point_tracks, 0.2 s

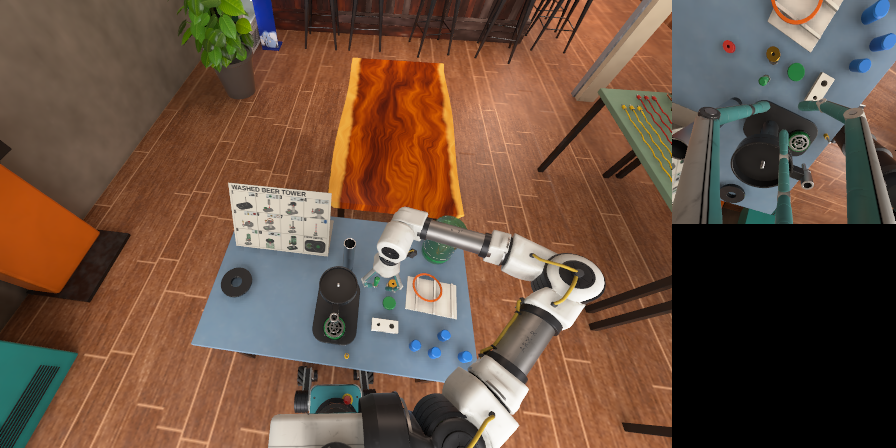R 149 199 941, 0 53 85, -18 83 -52, 50, tips 0 -31 199, 27 16 199, -28 16 200. Base. Camera 1114, 0 -53 -85
0: (384.0, 267.4, 0.839)
1: (379.6, 271.6, 0.960)
2: (377.5, 291.0, 0.923)
3: (0.000, -0.031, 0.199)
4: (0.027, 0.016, 0.199)
5: (-0.028, 0.016, 0.200)
base: (0.000, 0.000, 0.000)

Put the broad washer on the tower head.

0: (392.3, 265.1, 0.890)
1: (385.7, 269.1, 1.010)
2: (387.4, 287.7, 0.973)
3: (0.000, -0.032, 0.199)
5: (-0.028, 0.016, 0.199)
